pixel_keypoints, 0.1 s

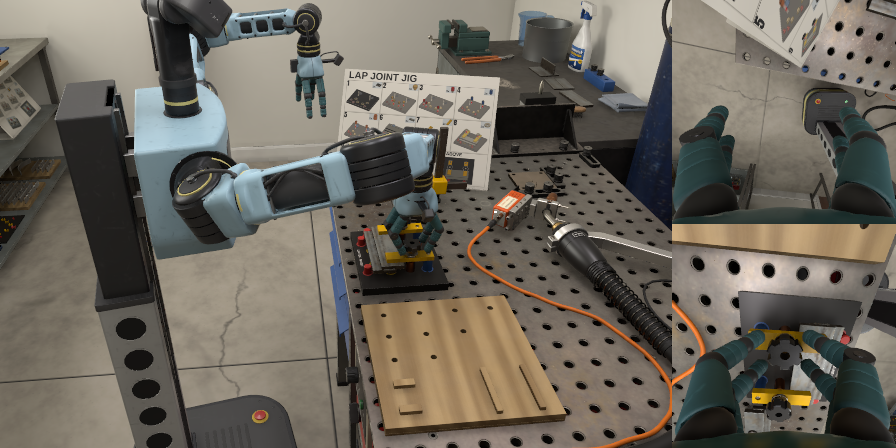R 159 39 1241, 1 85 52, -98 10 -15, 38, tips 19 -27 131, 19 27 131, -19 27 131, -19 -27 131. L -68 -320 1597, 1 85 53, 27 50 -82, 112, tips 19 66 131, 19 -66 131, -19 -66 131, -19 66 131. Base. Camera 777, -1 -85 -53

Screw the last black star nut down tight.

R579451500582519509568534490i500500500m500500500r500500500 L472254500480333500468308500 B500500500
